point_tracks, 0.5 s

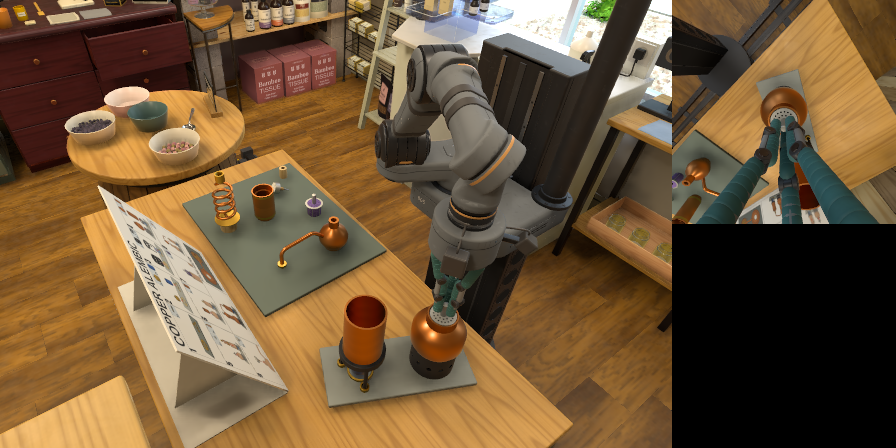R 185 136 779, -1 74 67, 57 55 -60, 9. Base. Camera 1641, 1 -74 -67
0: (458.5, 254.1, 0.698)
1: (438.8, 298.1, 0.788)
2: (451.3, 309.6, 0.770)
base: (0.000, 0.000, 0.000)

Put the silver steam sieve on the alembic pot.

0: (457.3, 258.8, 0.707)
1: (439.7, 304.0, 0.792)
2: (448.1, 311.8, 0.780)
